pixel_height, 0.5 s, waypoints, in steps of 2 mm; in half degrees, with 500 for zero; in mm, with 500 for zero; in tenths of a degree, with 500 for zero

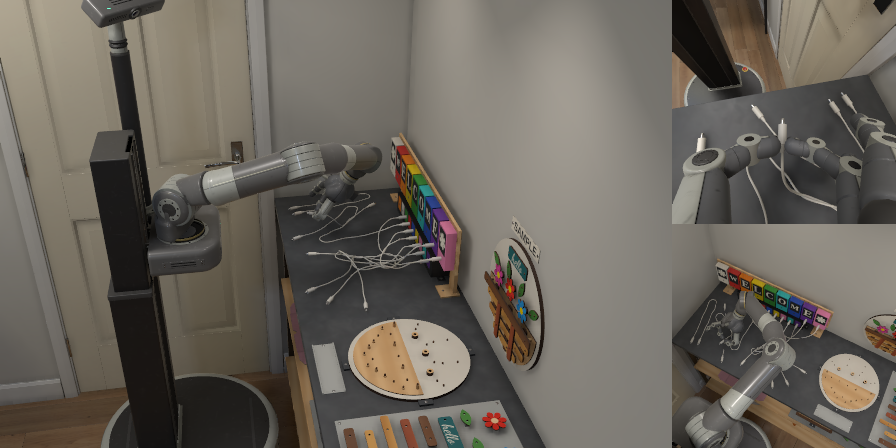R -73 1213 2152, -58 80 16, 14 -9 99, 4, tips 0 -16 158, 30 95 176, 0 11 161, -30 95 176. Base. Camera 2144, 0 50 86, 100 1 0

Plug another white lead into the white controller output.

R322205469501565498496t500520486i500500500m500470477r500500500 B500500500
